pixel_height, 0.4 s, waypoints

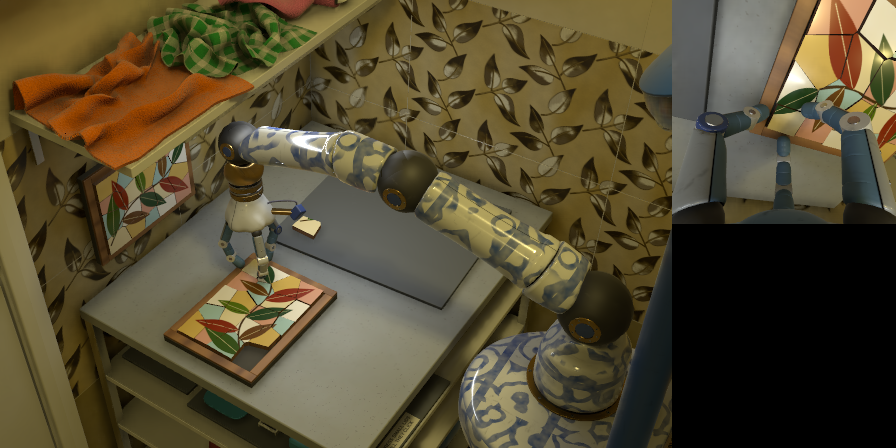R -157 1172 1269, 6 99 -12, -65 -6 -76, 44, tips 0 -28 145, 27 15 146, -27 15 146. Base. Camera 1206, -1 65 76, 100 1 0

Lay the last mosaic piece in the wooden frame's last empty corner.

R256261036500500500504t500497500i500500500m499502500 B500500500
